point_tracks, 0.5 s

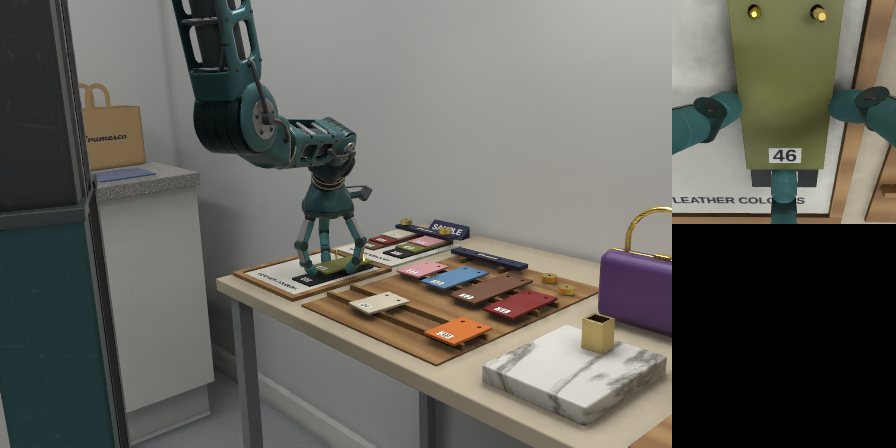R -13 73 1216, 2 97 23, 16 22 -96, 60, tips 0 -38 153, 34 20 152, -32 19 152. Base. Camera 1193, -4 -97 -24
0: (326.6, 198.5, 1.189)
1: (325.0, 256.7, 1.255)
2: (331.4, 268.8, 1.178)
3: (0.000, -0.038, 0.153)
4: (0.034, 0.020, 0.152)
5: (-0.032, 0.019, 0.152)
base: (0.000, 0.000, 0.000)

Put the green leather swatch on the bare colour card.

0: (328.3, 200.6, 1.192)
1: (325.2, 258.9, 1.258)
2: (332.0, 271.1, 1.176)
3: (0.000, -0.041, 0.153)
4: (0.036, 0.021, 0.152)
5: (-0.035, 0.020, 0.153)
